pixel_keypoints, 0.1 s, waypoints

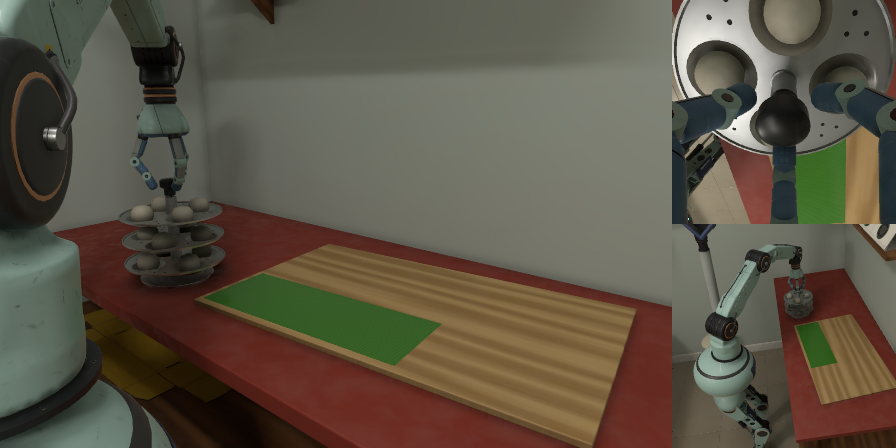R -328 -83 961, 1 97 25, 97 -7 23, 42, tips 0 -29 146, 25 14 146, -25 15 146. Base. Camera 362, -1 -97 -26

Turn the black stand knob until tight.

R327343500318439481348432520t500501500i500500500m501500500 B500499500
